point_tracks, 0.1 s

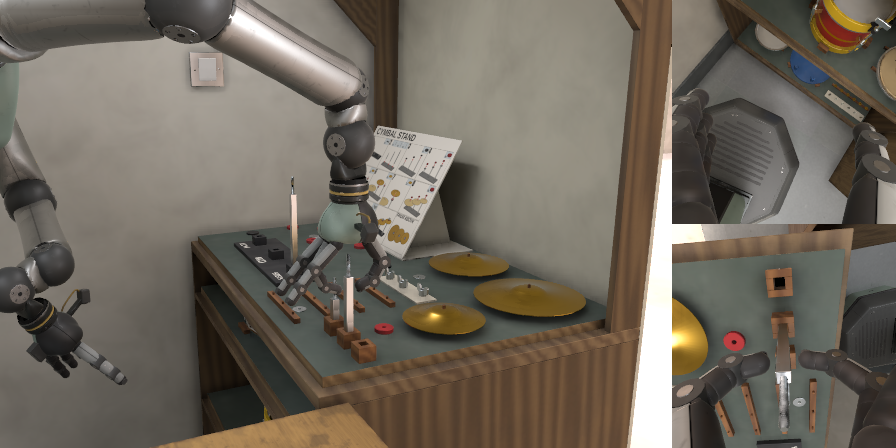R 20 107 1015, 0 97 23, -92 10 -39, 23, tips 0 -21 129, 23 102 129, 0 20 131, -23 102 129. L -456 274 1223, 37 70 61, 81 7 -58, 126, tips 0 76 145, 23 -74 147, 0 -74 147, -23 -74 147. Base. Camera 1254, -1 -97 -24
0: (347.9, 216.5, 0.987)
1: (360.2, 289.5, 1.023)
2: (335.1, 293.3, 1.006)
3: (0.000, -0.021, 0.129)
4: (0.023, 0.102, 0.129)
5: (0.000, 0.020, 0.131)
6: (-0.023, 0.102, 0.129)
10: (52.3, 329.9, 1.150)
11: (116.8, 376.4, 1.181)
12: (70.3, 361.0, 1.265)
13: (0.000, 0.076, 0.145)
14: (0.023, -0.074, 0.147)
15: (0.000, -0.074, 0.147)
16: (-0.023, -0.074, 0.147)
base: (0.000, 0.000, 0.000)

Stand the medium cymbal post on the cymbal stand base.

0: (347.4, 216.5, 0.986)
1: (358.2, 289.8, 1.021)
2: (336.2, 293.1, 1.007)
3: (0.000, -0.017, 0.129)
4: (0.023, 0.103, 0.129)
5: (0.000, 0.016, 0.131)
6: (-0.023, 0.103, 0.129)
10: (52.3, 329.8, 1.151)
11: (116.9, 376.3, 1.181)
12: (70.4, 360.9, 1.265)
